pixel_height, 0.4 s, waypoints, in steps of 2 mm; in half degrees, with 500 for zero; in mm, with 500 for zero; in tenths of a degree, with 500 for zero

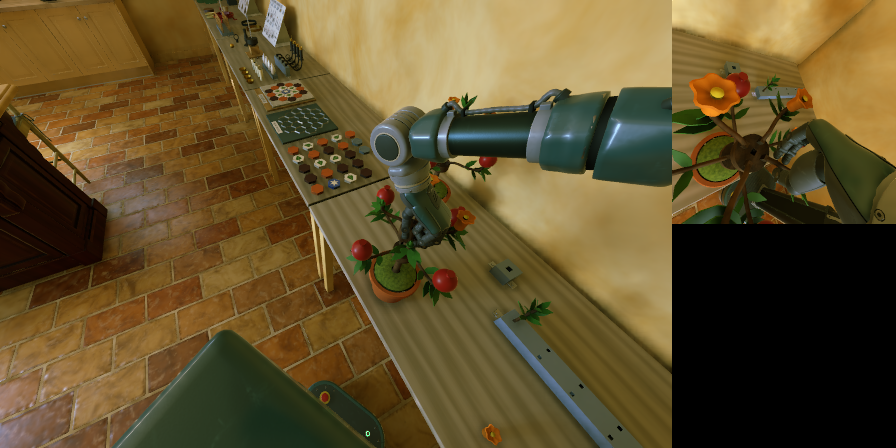R 162 424 290, -19 98 -7, 89 14 -44, 10, tips 15 33 125, 25 58 126, 7 58 126, -10 43 56, -22 42 51. Base. Camera 1594, 0 79 61, 100 0 0

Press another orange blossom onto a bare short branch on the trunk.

R412236585501500500512t500495500i500508500m500508500r500498507l500498506 B501500500
